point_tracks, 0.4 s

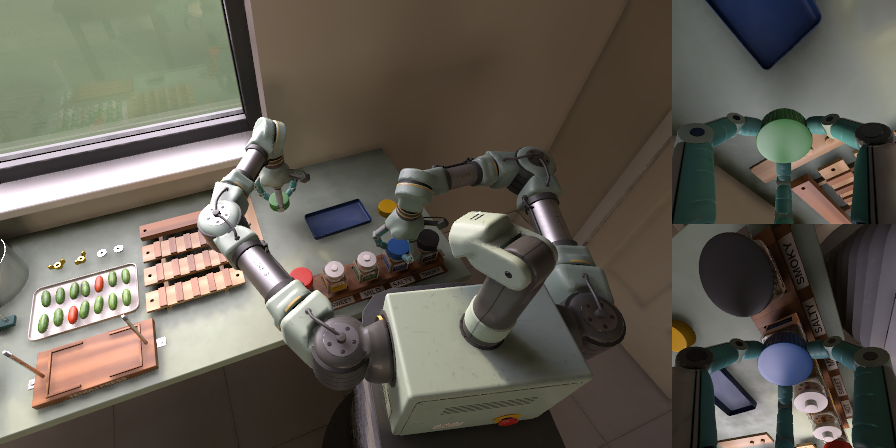R 165 62 1036, -3 60 80, -56 65 -51, 52, tips 0 -33 139, 30 18 138, -29 18 138. L -169 -69 1160, 0 65 76, 24 74 -63, 52, tips 0 34 139, 29 -17 137, -29 -17 138. Base. Camera 929, 1 -65 -76
0: (405.2, 218.6, 0.940)
1: (403.6, 237.2, 1.054)
2: (390.5, 255.6, 1.018)
3: (0.000, -0.033, 0.139)
4: (0.030, 0.018, 0.138)
5: (-0.029, 0.018, 0.138)
10: (273.4, 169.4, 1.069)
11: (279.9, 208.4, 1.138)
12: (276.4, 191.4, 1.183)
13: (0.000, 0.034, 0.139)
14: (0.029, -0.017, 0.137)
15: (-0.029, -0.017, 0.138)
base: (0.000, 0.000, 0.000)

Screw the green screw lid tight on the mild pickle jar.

0: (402.6, 219.3, 0.941)
1: (408.2, 246.1, 1.037)
2: (386.6, 247.4, 1.037)
3: (0.000, -0.016, 0.131)
4: (0.009, 0.005, 0.130)
5: (-0.009, 0.007, 0.129)
10: (273.5, 169.4, 1.069)
11: (279.6, 206.6, 1.143)
12: (276.8, 193.1, 1.178)
13: (0.000, 0.016, 0.130)
14: (0.011, -0.004, 0.129)
15: (-0.011, -0.006, 0.130)
base: (0.000, 0.000, -0.001)
